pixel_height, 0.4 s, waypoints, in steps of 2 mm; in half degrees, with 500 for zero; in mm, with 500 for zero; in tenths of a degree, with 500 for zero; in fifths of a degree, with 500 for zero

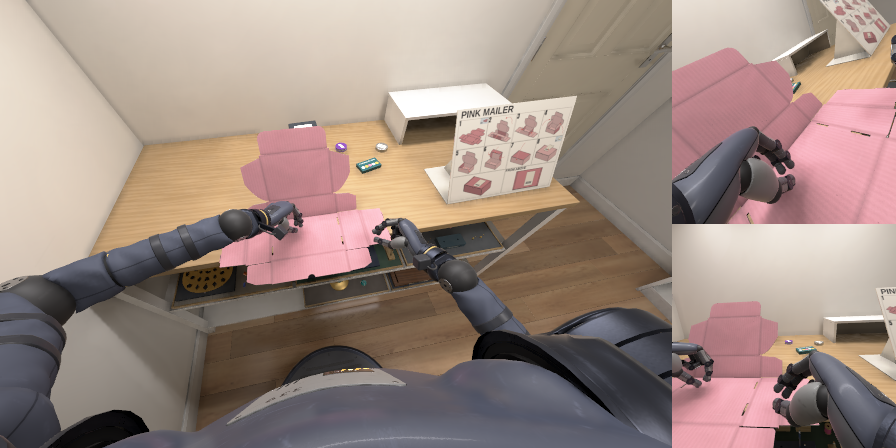R 118 527 336, -68 66 31, 9 -35 93, 5, tips 15 37 125, 24 57 125, 6 57 125, -10 40 66, -21 39 59. L -124 573 399, 27 96 11, -35 20 -92, 5, tips 15 -37 124, 24 -57 125, 6 -57 126, -10 -40 66, -22 -39 60. Base. Head -10 55. Camera 1412, 0 81 58, 100 0 0

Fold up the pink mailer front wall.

R350270412526505492499t500500500i500500500m500500500r500500500l500500500 L295223418482532524501t500500500i500500500m500500500r500500500l500500500
